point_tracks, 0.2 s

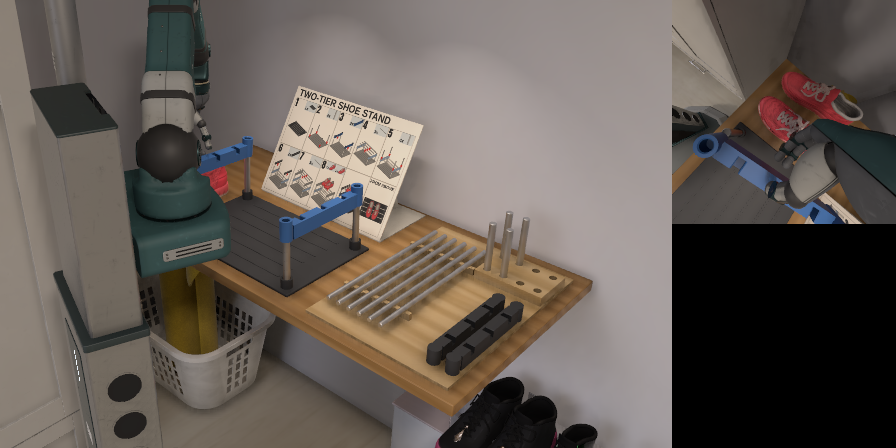R -328 -187 1865, 42 91 -8, -57 33 75, 29, tips 14 25 124, 24 68 125, 7 69 126. Base. Camera 929, 2 -88 -48
0: (182.8, 104.0, 1.875)
1: (206.7, 143.4, 1.847)
2: (198.0, 151.4, 1.884)
3: (0.014, 0.025, 0.124)
4: (0.024, 0.068, 0.125)
5: (0.007, 0.069, 0.126)
base: (0.000, 0.000, 0.000)

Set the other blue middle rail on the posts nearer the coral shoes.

0: (181.1, 96.4, 1.867)
1: (205.1, 136.0, 1.840)
2: (196.4, 144.1, 1.876)
3: (0.015, 0.026, 0.124)
5: (0.007, 0.069, 0.125)
